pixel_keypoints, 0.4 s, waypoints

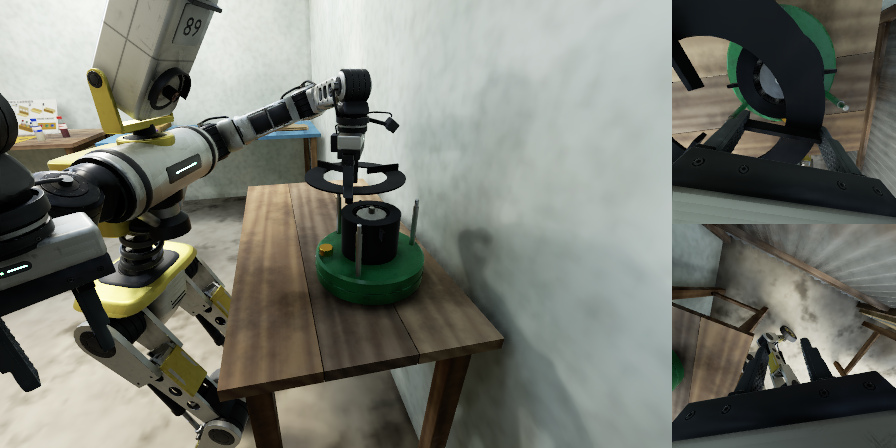R -250 120 283, 1 89 46, -67 34 -66, 45. L 34 -91 704, 0 89 45, -17 44 -88, 91. Base. Camera 1290, -1 -89 -45

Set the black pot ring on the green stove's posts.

R168526501273662500184727499 L528377415520475427532449419 B500500499
